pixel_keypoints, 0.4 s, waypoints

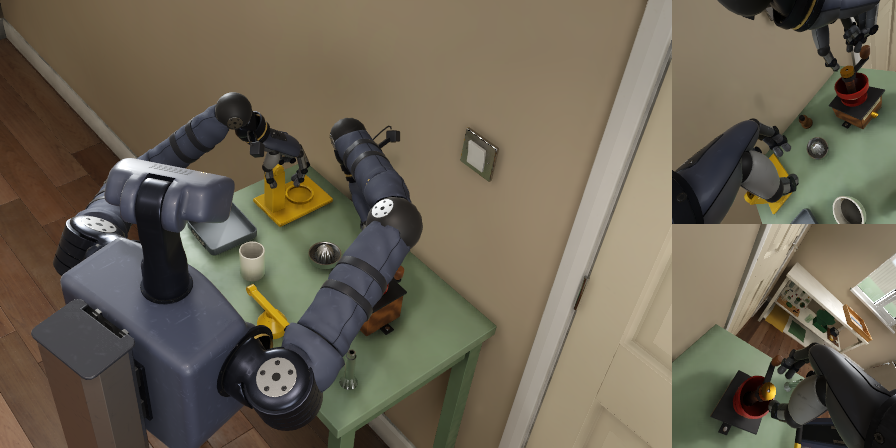R 86 25 1745, -5 73 68, 57 59 -58, 41, tips 15 19 124, 24 74 126, 6 75 125, -10 40 66, -21 39 59. L -111 -94 1836, -6 73 68, -94 20 -29, 34, tips 15 -22 124, 24 -71 125, 6 -72 125, -10 -40 66, -21 -39 59. Base. Camera 1449, 5 -73 -68

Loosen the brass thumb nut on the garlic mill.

R546458506532512505548535507t500501501i500500500m500500500r500500500l500500500 L449368500435438500461431501t500500500i500500500m500500500r500500499l500500500 B500500500
